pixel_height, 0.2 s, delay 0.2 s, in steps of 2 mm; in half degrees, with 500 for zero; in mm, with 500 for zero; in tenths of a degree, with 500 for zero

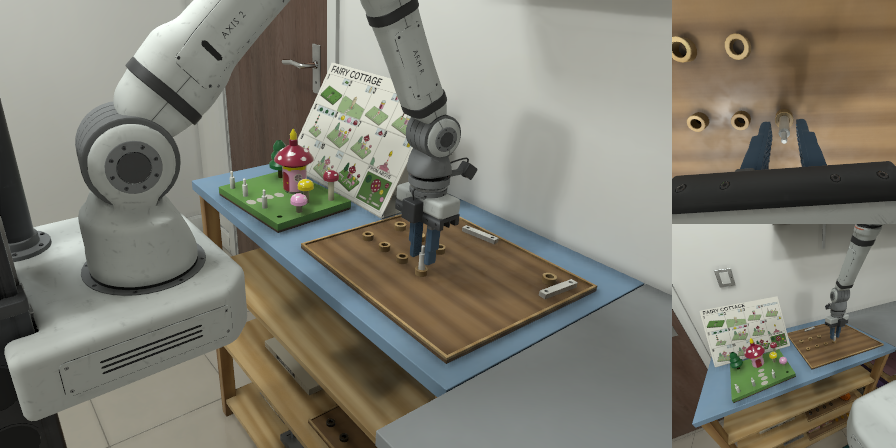R 159 492 891, 0 100 0, 59 0 -81, 26. Base. Camera 1342, 0 44 90, 100 -1 0

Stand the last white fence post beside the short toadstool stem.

R421258420 B500500500
